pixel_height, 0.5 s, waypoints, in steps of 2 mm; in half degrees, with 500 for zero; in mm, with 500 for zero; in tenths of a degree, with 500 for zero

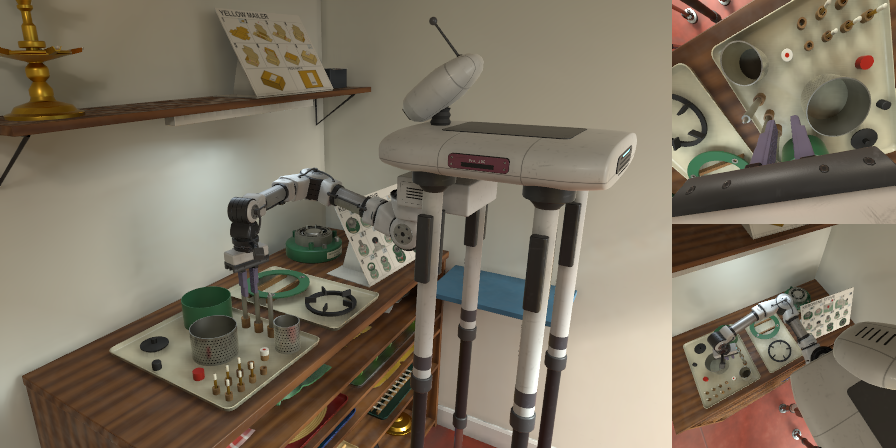R -243 588 1233, 0 100 0, -71 0 -71, 20. Base. Camera 1613, -1 31 95, 100 2 0

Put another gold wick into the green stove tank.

R236332488500484500500 B500500500
